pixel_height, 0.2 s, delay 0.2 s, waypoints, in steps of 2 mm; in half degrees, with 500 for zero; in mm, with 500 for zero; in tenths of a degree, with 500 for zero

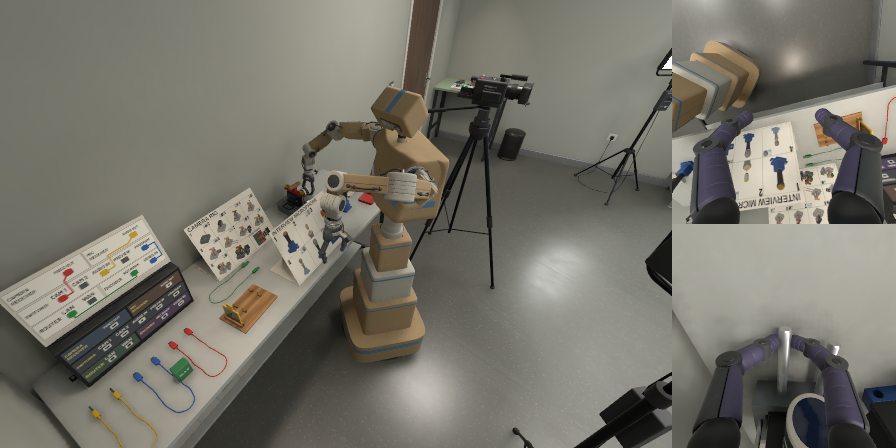R -185 1155 1759, -5 100 -6, 78 0 -63, 7, tips 0 -11 145, 0 12 146. L -10 836 856, 0 100 0, -71 0 -71, 73, tips 0 45 146, 0 -45 147. Base. Camera 2033, 0 63 78, 100 0 0

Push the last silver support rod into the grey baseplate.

R305193440500501500493t500530482i500454464 L333253599500501500499t500500500i500500500 B499500500
